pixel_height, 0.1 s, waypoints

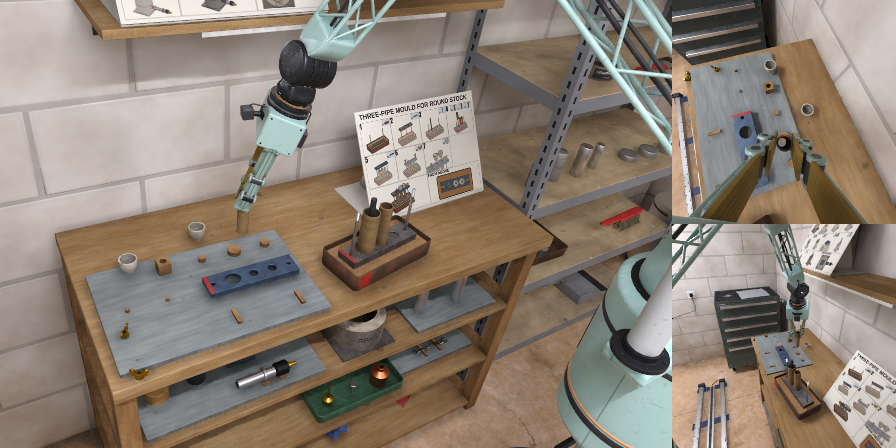R -116 765 1102, -34 94 -2, -8 -1 100, 26. Camera 947, 7 59 80, 99 -11 0

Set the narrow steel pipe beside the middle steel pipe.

R287176220500490498475
